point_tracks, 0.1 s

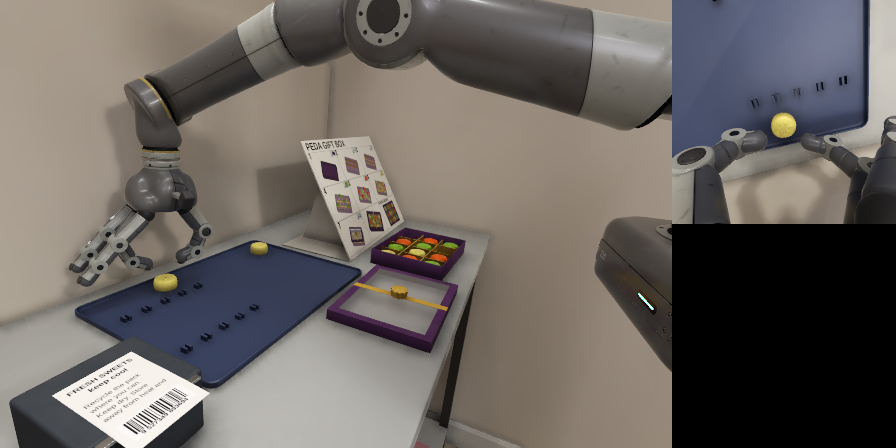R -309 72 674, -9 96 26, -72 12 -68, 40, tips 0 -33 158, 30 125 157, 0 31 160, -30 125 157. Base. Camera 1156, 6 -96 -29
0: (161.5, 197.6, 0.642)
1: (180.4, 259.5, 0.694)
2: (146.1, 266.0, 0.653)
3: (0.000, -0.033, 0.158)
4: (0.030, 0.125, 0.157)
5: (0.000, 0.031, 0.160)
6: (-0.030, 0.125, 0.157)
base: (0.000, 0.000, 0.000)

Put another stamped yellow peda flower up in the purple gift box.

0: (161.2, 206.6, 0.646)
1: (178.3, 267.7, 0.697)
2: (147.8, 274.2, 0.659)
3: (0.000, -0.030, 0.157)
4: (0.030, 0.120, 0.161)
5: (0.000, 0.026, 0.158)
6: (-0.030, 0.120, 0.161)
